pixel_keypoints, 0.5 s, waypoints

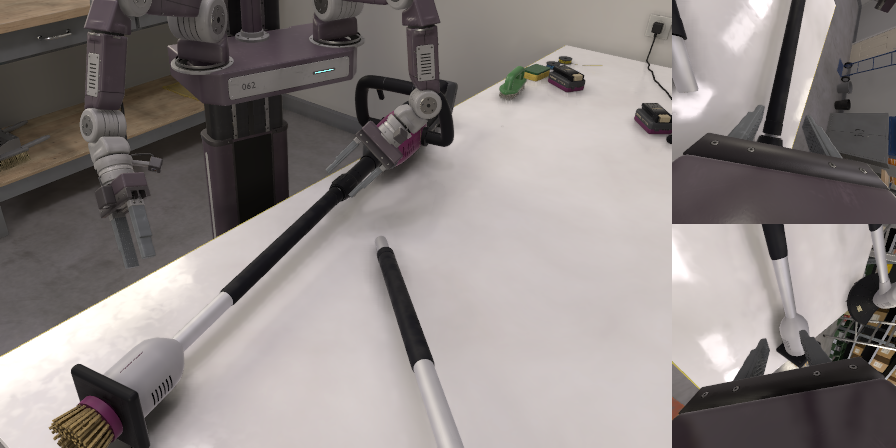R -361 59 1181, 31 94 -15, 67 -33 -66, 53. L 15 -103 1521, -72 67 19, -68 -73 -2, 67. Camera 1704, 1 -84 -54

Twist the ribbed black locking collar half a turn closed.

R270428498277528499296510499 L492392456457456457487476439
